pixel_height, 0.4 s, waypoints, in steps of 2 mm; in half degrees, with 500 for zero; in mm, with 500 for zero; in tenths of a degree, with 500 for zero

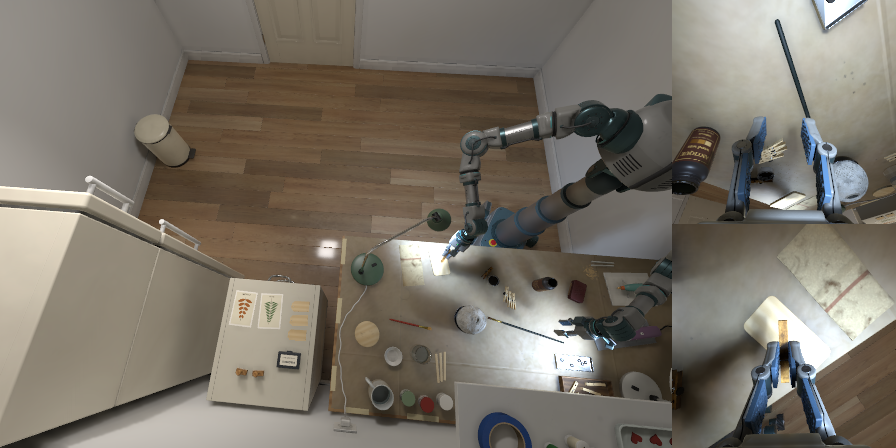R 478 1329 309, -23 93 -29, -78 0 63, 9. L 900 1316 -2, -21 98 1, -65 -13 -75, 40. Base. Camera 2181, -2 95 33, 100 2 0

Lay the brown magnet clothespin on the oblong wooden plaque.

R442254411501501499497 L557331421517472508500 B500500500
